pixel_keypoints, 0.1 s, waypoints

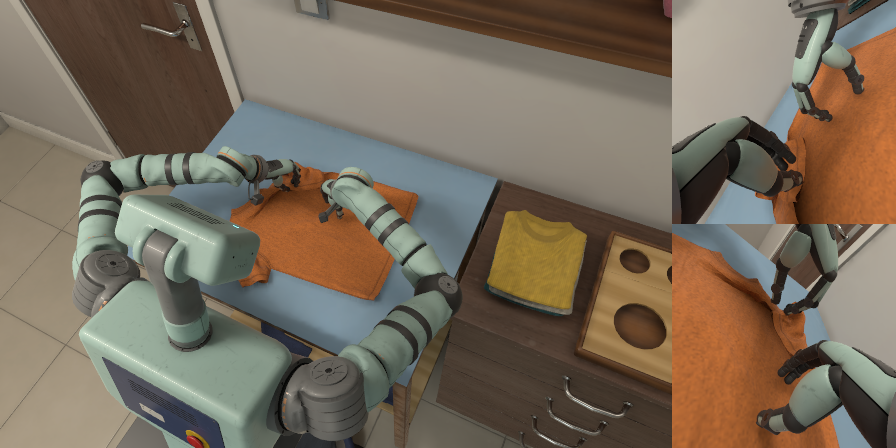R -5 -41 1341, 9 55 83, -46 -72 53, 44, tips 12 11 105, 17 68 105, 4 68 106. L -112 -95 1348, 20 46 86, -77 62 -15, 10, tips 12 -28 105, 17 -50 105, 3 -51 105. Base. Camera 1125, -10 -55 -83

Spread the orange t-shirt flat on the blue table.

R487428495499489494486459497t500500500i500500500m500500500 L435401497446446498453438497t500500500i500500500m500501500 B499501500
